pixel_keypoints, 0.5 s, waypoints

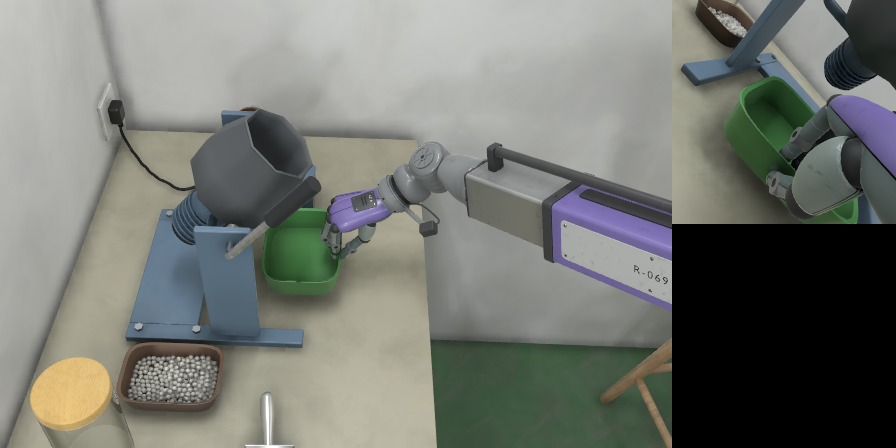R 5 49 1286, -25 66 71, -95 -4 -30, 0, tips 16 41 121, 20 54 121, 4 51 122, -12 49 119, -28 51 106. Camera 1010, 2 -70 -71

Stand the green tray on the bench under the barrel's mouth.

R496496503484564502473564502t503530483i499480491m501492495r501497499l500500500
